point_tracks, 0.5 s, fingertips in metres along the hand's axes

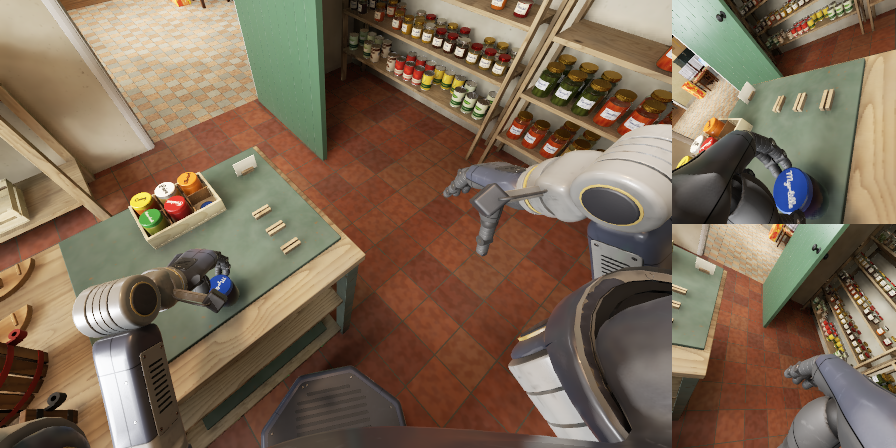R 215 -10 466, 0 56 83, -18 -81 55, 96, tips 15 -12 123, 21 106 124, 4 106 125, -13 107 122, -28 104 102. L -248 127 590, 0 56 83, -8 82 -56, 45, tips 15 -16 124, 24 -77 125, 6 -76 125, -10 -40 63, -21 -39 57. Base. Camera 1429, 0 -56 -83
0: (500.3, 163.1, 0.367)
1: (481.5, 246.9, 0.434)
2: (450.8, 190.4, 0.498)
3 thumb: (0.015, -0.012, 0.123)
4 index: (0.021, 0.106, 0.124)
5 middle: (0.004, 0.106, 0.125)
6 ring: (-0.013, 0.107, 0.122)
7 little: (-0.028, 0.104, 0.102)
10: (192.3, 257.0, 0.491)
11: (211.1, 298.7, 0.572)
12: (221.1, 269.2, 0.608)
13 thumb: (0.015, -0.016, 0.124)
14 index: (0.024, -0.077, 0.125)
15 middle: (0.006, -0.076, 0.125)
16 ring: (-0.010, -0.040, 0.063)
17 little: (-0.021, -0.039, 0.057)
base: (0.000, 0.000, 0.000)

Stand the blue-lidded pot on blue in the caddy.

0: (500.4, 163.1, 0.367)
1: (481.5, 246.8, 0.434)
2: (450.9, 190.4, 0.498)
10: (168.7, 216.8, 0.445)
11: (194.3, 264.8, 0.530)
12: (203.6, 241.6, 0.558)
13 thumb: (0.016, -0.029, 0.122)
14 index: (0.023, -0.069, 0.124)
15 middle: (0.006, -0.070, 0.123)
16 ring: (-0.010, -0.041, 0.058)
17 little: (-0.021, -0.040, 0.053)
